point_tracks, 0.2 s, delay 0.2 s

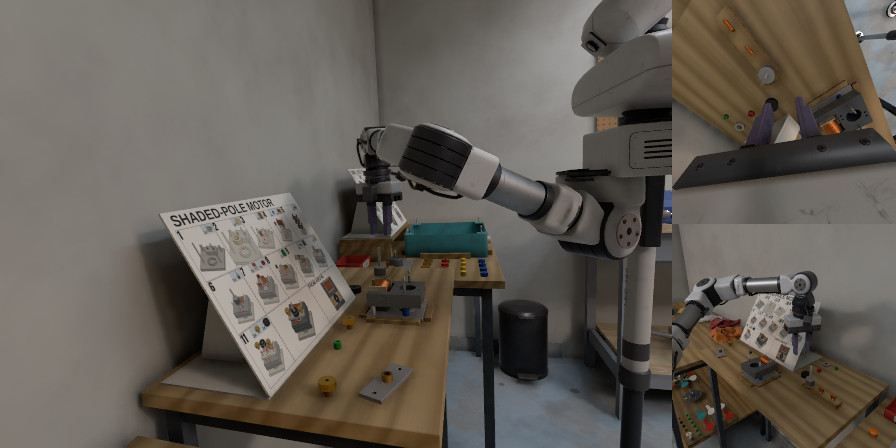R 113 15 966, 7 99 13, 73 3 -68, 32. Base. Camera 304, -7 -99 -13
0: (376.8, 181.5, 0.951)
1: (371.5, 228.5, 0.984)
2: (387.9, 229.5, 0.949)
base: (0.000, 0.000, 0.000)

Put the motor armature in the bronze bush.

0: (374.5, 190.7, 0.990)
1: (368.4, 235.8, 1.020)
2: (385.8, 236.5, 0.992)
